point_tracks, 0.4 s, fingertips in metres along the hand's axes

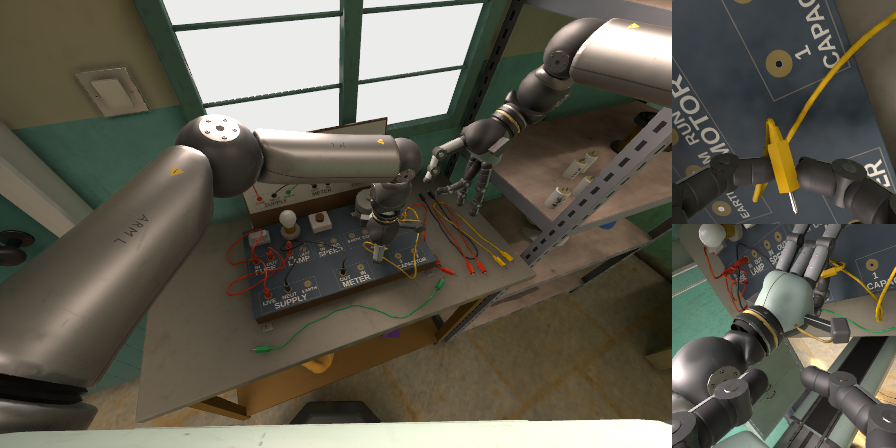R 211 -86 551, -67 65 35, 74 55 40, 21, tips 0 -20 144, 23 98 133, 0 19 146, -23 103 129. L 112 68 709, 2 59 81, -20 79 -58, 10, tips 0 16 128, 23 -89 139, 0 -12 130, -23 -90 139. Base. Head -1 50. Camera 658, 0 -64 -77
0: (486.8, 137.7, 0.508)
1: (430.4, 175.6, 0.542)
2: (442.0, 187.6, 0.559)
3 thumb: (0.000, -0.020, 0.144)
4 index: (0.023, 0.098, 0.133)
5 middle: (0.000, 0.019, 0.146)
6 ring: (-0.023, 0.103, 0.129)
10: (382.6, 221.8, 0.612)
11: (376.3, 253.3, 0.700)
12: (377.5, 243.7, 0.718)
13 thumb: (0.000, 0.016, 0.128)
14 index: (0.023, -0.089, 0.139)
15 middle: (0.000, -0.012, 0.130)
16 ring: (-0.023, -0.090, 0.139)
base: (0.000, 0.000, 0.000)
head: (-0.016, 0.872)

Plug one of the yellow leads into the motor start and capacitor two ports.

0: (486.8, 137.7, 0.509)
1: (430.4, 175.6, 0.543)
2: (442.1, 187.7, 0.559)
3 thumb: (0.000, -0.020, 0.145)
4 index: (0.023, 0.102, 0.129)
6 ring: (-0.023, 0.102, 0.128)
10: (382.8, 220.4, 0.608)
11: (376.7, 250.7, 0.699)
12: (377.4, 244.3, 0.710)
13 thumb: (0.000, 0.012, 0.127)
14 index: (0.023, -0.080, 0.144)
15 middle: (0.000, -0.007, 0.127)
16 ring: (-0.023, -0.083, 0.143)
